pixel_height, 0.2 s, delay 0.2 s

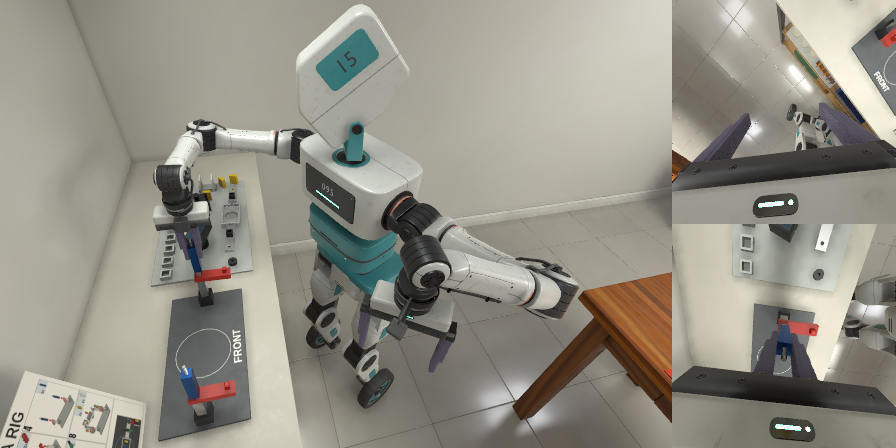R -373 755 695, -2 100 -1, 97 2 25, 22. L 146 640 349, 0 100 0, -94 0 35, 128. Base. Camera 989, 3 67 74, 100 -4 0

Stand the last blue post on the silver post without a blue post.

R193254229500500500479 B500500500
